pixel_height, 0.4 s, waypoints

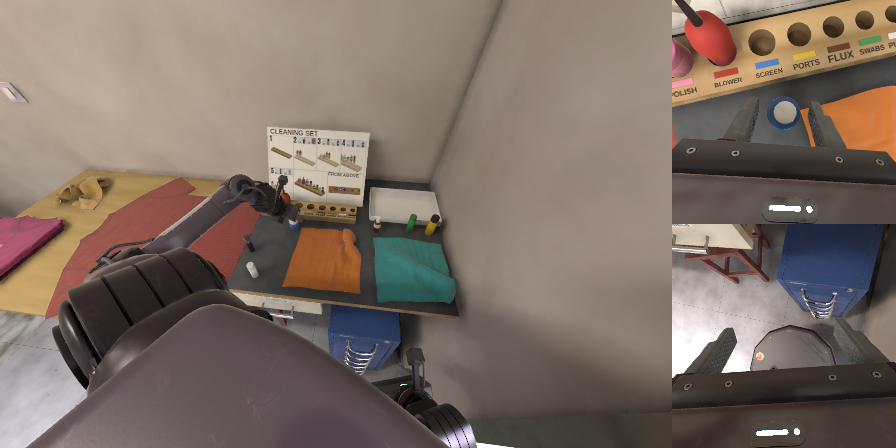R 99 625 85, -28 83 48, 96 23 17, 110. L -161 607 579, 22 85 48, 91 0 -42, 55. Base. Head 38 48. Camera 671, 0 75 67, 100 0 0

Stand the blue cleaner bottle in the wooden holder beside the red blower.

R377373046501500500500 L292215063501501499474 B500500500
